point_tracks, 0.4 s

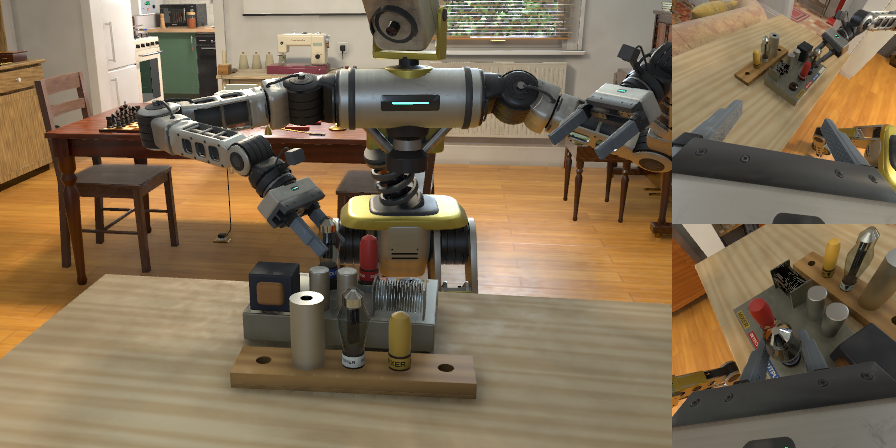R -13 33 1221, 65 73 -21, -55 26 -79, 40. L 397 -133 1193, -77 63 -9, -34 -28 90, 110. Camera 1355, -1 -95 -31
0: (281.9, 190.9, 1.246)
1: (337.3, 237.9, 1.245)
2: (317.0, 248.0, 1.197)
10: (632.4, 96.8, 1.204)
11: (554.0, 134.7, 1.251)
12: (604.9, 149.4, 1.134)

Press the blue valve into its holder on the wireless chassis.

0: (281.9, 201.8, 1.252)
1: (330.3, 252.2, 1.235)
2: (323.3, 255.9, 1.218)
10: (632.5, 97.2, 1.203)
11: (554.1, 135.1, 1.250)
12: (605.1, 149.9, 1.134)
